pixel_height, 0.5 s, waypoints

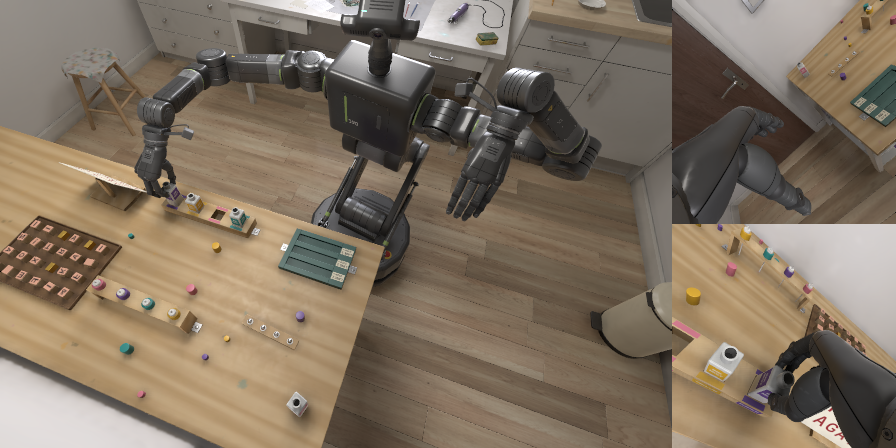R -489 804 644, 1 100 -1, -34 0 -94, 29, tips 15 22 124, 24 66 126, 7 66 125, -11 42 56, -22 42 51. L 287 566 457, 0 100 0, 51 0 86, 96, tips 15 12 123, 21 -106 124, 4 -106 125, -13 -107 122, -28 -104 102. Base. Camera 901, 2 84 55, 100 -2 0

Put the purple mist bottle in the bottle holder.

R169192075500500500485t502519495i498490498m500491497r500500500l500500500
